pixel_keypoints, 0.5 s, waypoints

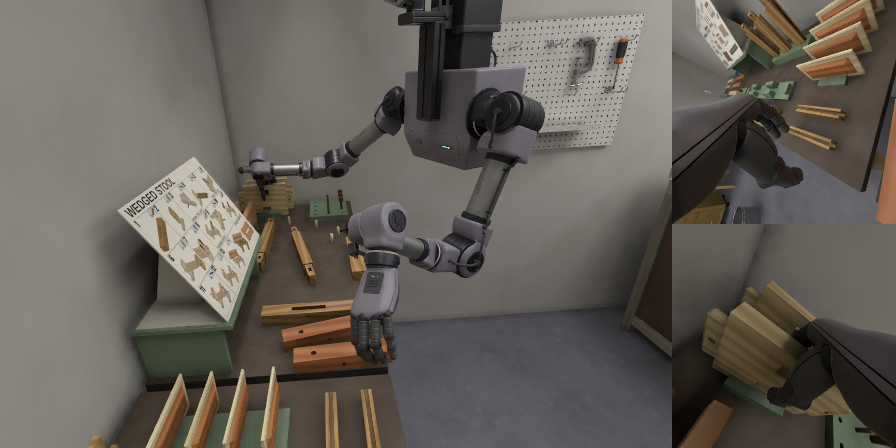R -322 -128 1607, 6 91 40, -5 -40 91, 46, tips 15 17 125, 23 77 125, 5 78 125, -14 78 122, -35 78 110. L 78 219 654, 27 93 26, 53 -37 76, 56, tips 15 -11 124, 24 -82 126, 5 -82 125, -14 -82 122, -36 -83 109. Base. Camera 1416, -5 -91 -40

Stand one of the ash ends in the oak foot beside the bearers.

R425418500427459504429454496t500507500i500492500m500492500r500492500l501494500 L524590500551655503530697496t500500500i500500500m500500500r500501500l500500500 B500500500
